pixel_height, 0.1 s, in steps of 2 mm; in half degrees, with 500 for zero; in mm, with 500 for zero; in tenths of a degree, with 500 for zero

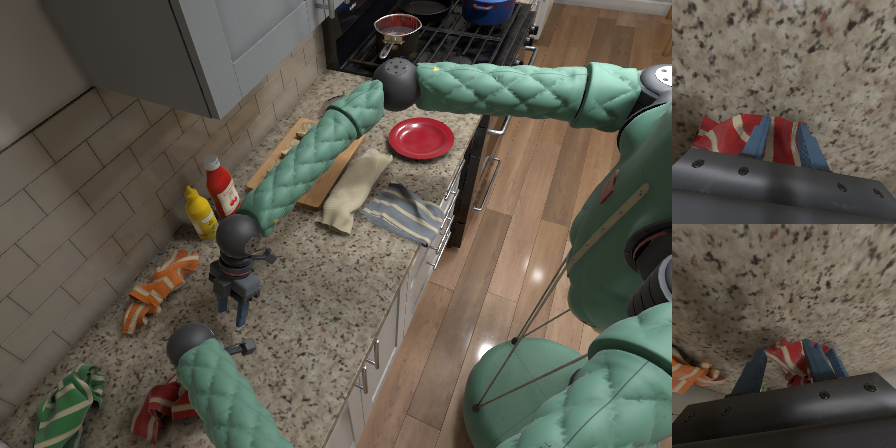R -305 852 469, -26 91 -33, 79 0 -62, 50. L -315 916 327, -1 100 0, 16 0 -99, 37. Base. Camera 1366, -6 76 64, 100 8 0

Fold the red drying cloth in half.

R230313257 L224385223500500500493 B500500500
